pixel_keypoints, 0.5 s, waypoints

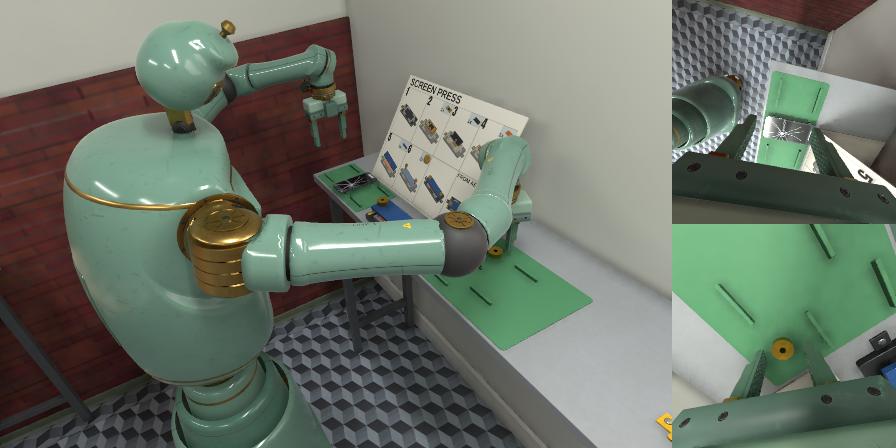R 340 46 945, 12 81 58, -99 11 6, 48. L -16 -245 1256, 13 81 57, 89 -35 29, 71. Base. Camera 646, -13 -81 -57

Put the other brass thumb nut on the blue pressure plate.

R663465504674533503642538504 L487309500 B500500500
